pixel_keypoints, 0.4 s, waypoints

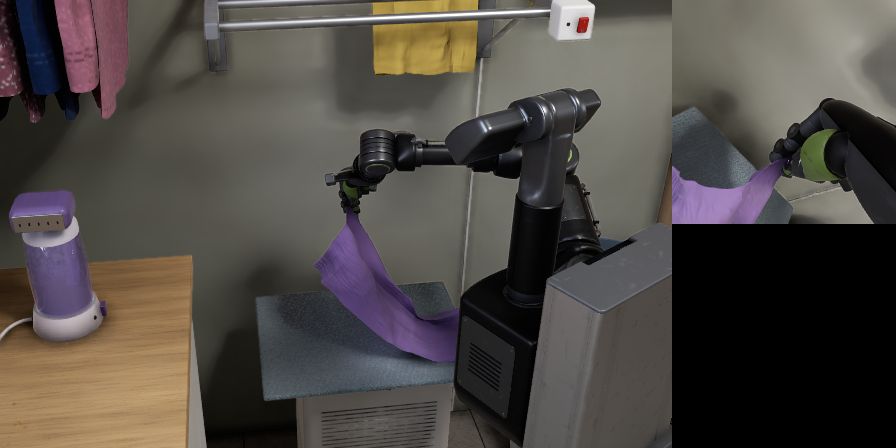R 29 -31 1671, -1 83 55, -26 -54 80, 0, tips 5 49 109, 24 48 108, 9 57 117, -12 48 55, -26 46 51. Camera 1149, -1 -87 -50

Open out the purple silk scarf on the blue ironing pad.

R515397500515479500512472500t518534480i497490495m494474486r500499500l500500500
